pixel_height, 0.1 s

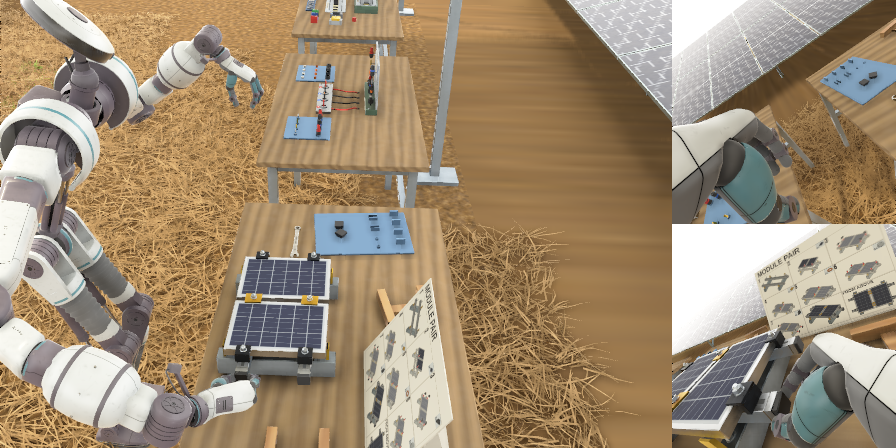R -201 1160 1035, 2 50 86, 100 2 -3, 11, tips 20 35 153, 24 79 155, 9 55 79. L -315 941 2161, 0 100 1, -100 0 2, 40, tips 21 -28 153, 33 -89 155, 9 -88 155. Base. Camera 1232, 1 56 83, 100 -2 0

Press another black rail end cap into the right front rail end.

R241374071500499500489t507541484i507459481m500500499 L244101290500500500499t500500500i500500500 B500500500
